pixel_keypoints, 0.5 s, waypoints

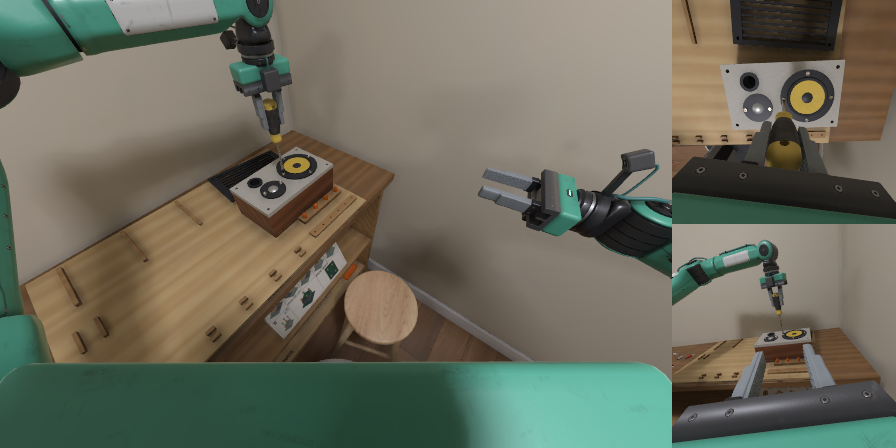R 281 -75 410, -87 -38 32, 50 -67 55, 48. L -153 -249 539, 0 64 77, 76 -50 41, 33. Base. Head 0 50. Camera 538, 0 -63 -77

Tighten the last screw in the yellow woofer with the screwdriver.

R729473500 L423258506438344496434349514 B500500500
